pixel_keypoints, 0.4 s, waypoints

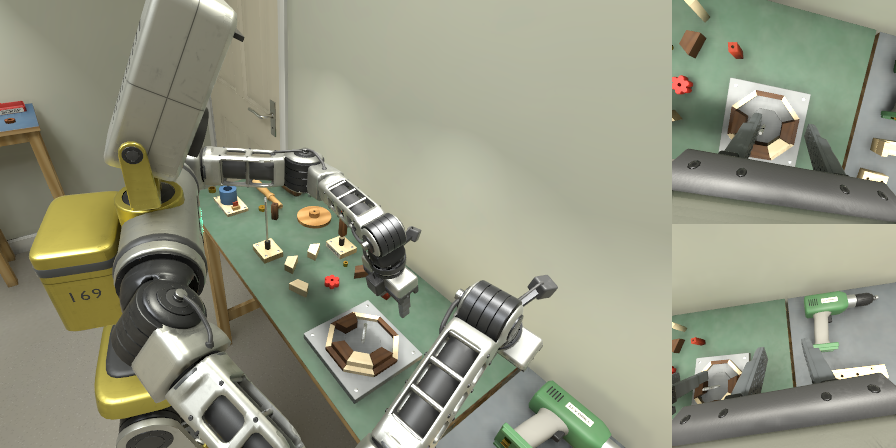R 270 194 641, 41 42 81, 66 48 -58, 46. L 120 160 823, 18 68 71, 57 52 -64, 58. Base. Camera 780, 7 -81 -59

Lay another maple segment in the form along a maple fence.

R617631588609637575642669584 L540489526560560526537529525 B500500500
